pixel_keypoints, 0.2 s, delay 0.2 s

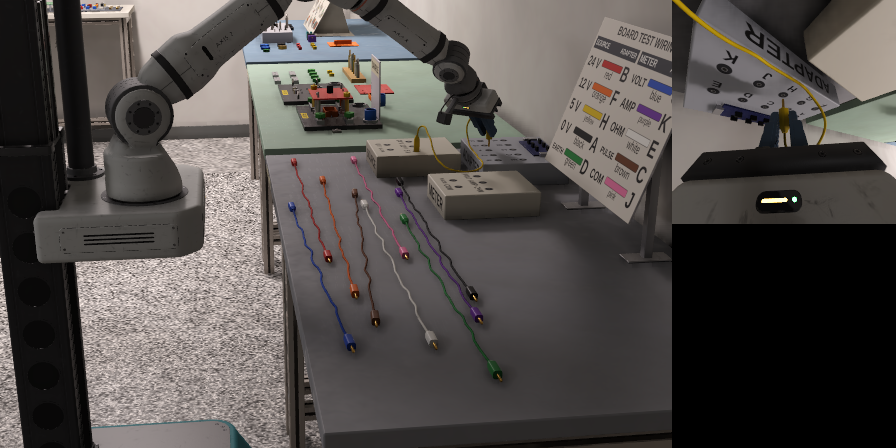R 336 -209 2162, 44 56 70, -76 -18 62, 13. Base. Camera 590, -1 -95 -32

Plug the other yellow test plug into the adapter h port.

R631314502653367504645365500 B500500500
